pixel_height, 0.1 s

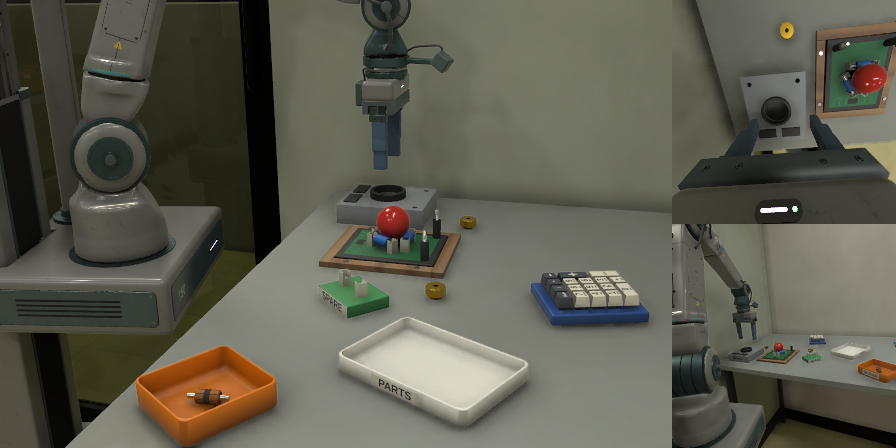R 72 292 1142, 1 100 0, -31 0 -95, 73. Camera 396, -1 33 94, 100 3 0

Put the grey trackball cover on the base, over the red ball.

R386158093501500500500
